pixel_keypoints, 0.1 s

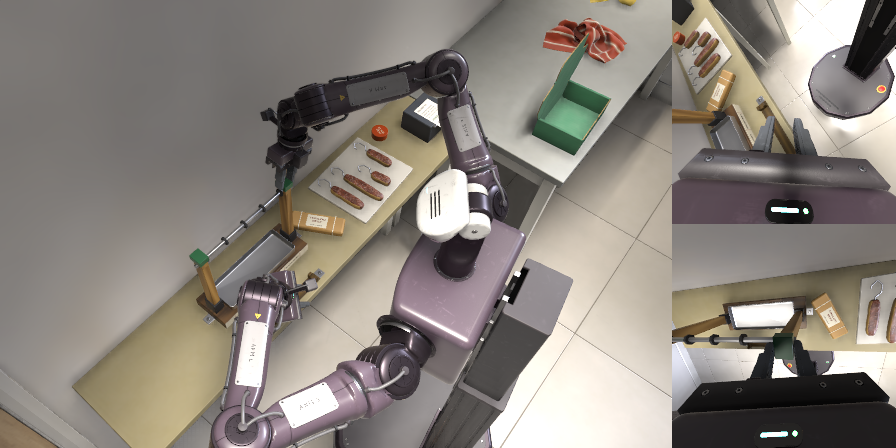R -125 -106 1453, -18 67 72, 63 -48 61, 27. L -80 174 1424, 36 12 93, 18 97 -19, 26. Base. Camera 2230, 2 -56 -83

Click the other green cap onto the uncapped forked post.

R454378502440444497457426505 L444606500 B500500500
